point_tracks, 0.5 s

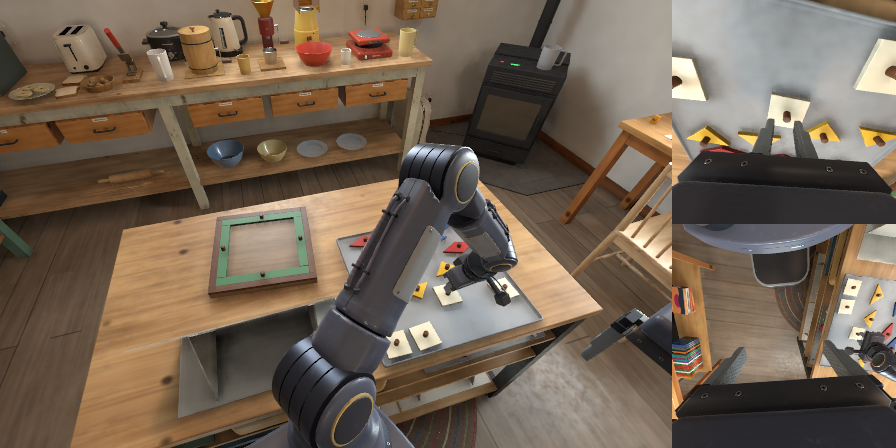R 356 200 369, 0 70 72, -47 -63 61, 110. L 322 171 873, -9 50 86, -93 26 -25, 27. Base. Head 62 46. Camera 803, 0 -69 -72
0: (736.8, 354.3, 0.282)
1: (710.0, 456.6, 0.329)
2: (588.8, 346.8, 0.408)
10: (473.3, 268.9, 0.769)
11: (445.6, 288.1, 0.867)
12: (460.0, 282.8, 0.878)
base: (0.000, 0.000, 0.000)
head: (1.077, 0.802)

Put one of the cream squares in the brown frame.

0: (736.3, 354.2, 0.282)
1: (709.7, 456.5, 0.329)
2: (588.5, 346.7, 0.408)
10: (468.2, 274.2, 0.786)
11: (441.6, 292.5, 0.884)
12: (455.7, 287.3, 0.896)
